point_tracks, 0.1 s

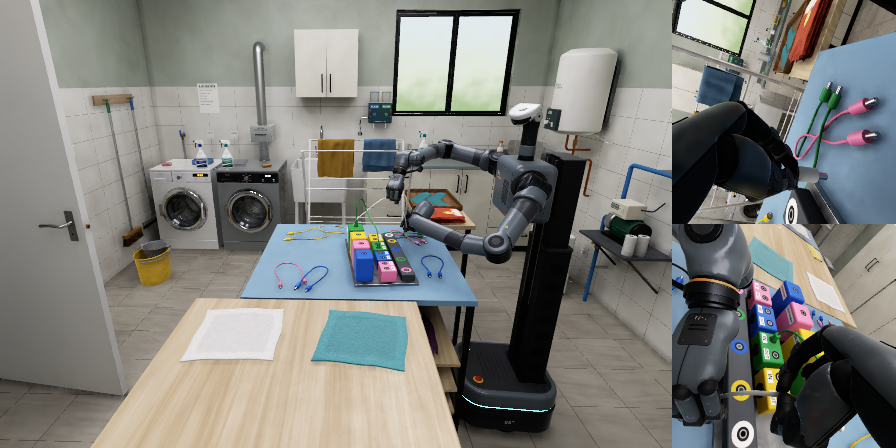R 281 -95 1823, 0 94 34, -51 29 -81, 0, tips 18 37 107, 24 52 109, 6 44 65, -13 42 58. L 336 23 1846, -42 64 64, -33 55 -77, 0, tips 16 -40 124, 24 -56 125, 6 -49 125, -13 -47 121. Base. Camera 736, 0 -94 -34
0: (396.7, 177.3, 1.783)
1: (396.0, 202.0, 1.831)
2: (394.4, 203.1, 1.815)
3: (0.018, 0.037, 0.107)
4: (0.024, 0.052, 0.109)
5: (0.006, 0.044, 0.065)
6: (-0.013, 0.042, 0.058)
10: (420.5, 210.9, 1.769)
11: (405.8, 229.0, 1.838)
12: (406.6, 226.6, 1.854)
13: (0.016, -0.040, 0.124)
14: (0.024, -0.056, 0.125)
15: (0.006, -0.049, 0.125)
16: (-0.013, -0.047, 0.121)
base: (0.000, 0.000, 0.000)

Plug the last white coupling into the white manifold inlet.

0: (396.7, 177.3, 1.783)
1: (396.5, 201.7, 1.836)
2: (393.9, 203.4, 1.810)
3: (0.017, 0.025, 0.108)
4: (0.025, 0.067, 0.110)
5: (0.006, 0.043, 0.073)
6: (-0.013, 0.040, 0.066)
13: (0.017, -0.052, 0.120)
14: (0.024, -0.049, 0.123)
15: (0.006, -0.045, 0.123)
16: (-0.013, -0.048, 0.121)
